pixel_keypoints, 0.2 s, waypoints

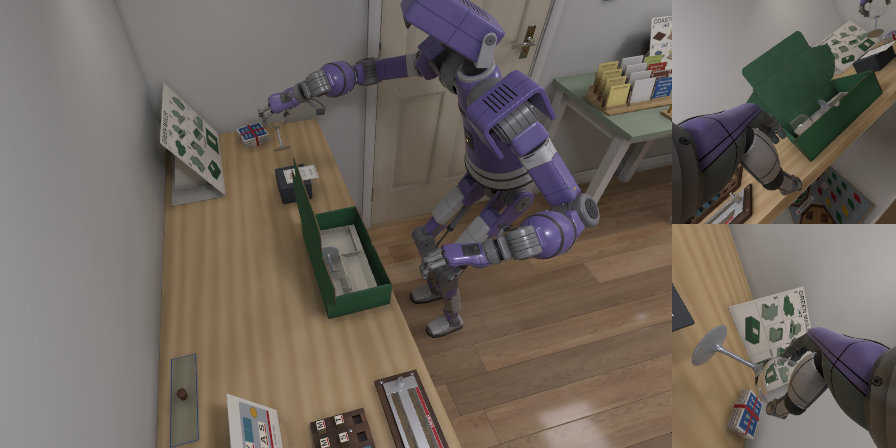R -219 -387 1508, -37 16 91, -89 22 -40, 65, tips 15 7 124, 24 86 125, 6 88 125, -11 43 55. L 265 125 1100, -39 63 67, 92 30 26, 65, tips 15 -7 124, 21 -87 125, 4 -87 126, -13 -88 122. Base. Camera 1820, -2 -70 -71

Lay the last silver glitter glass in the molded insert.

R458305507460332503442336509t501527497i499487499m499486498r500500500 L627529500613575499587564501t500500500m500500500r500500500 B500500500
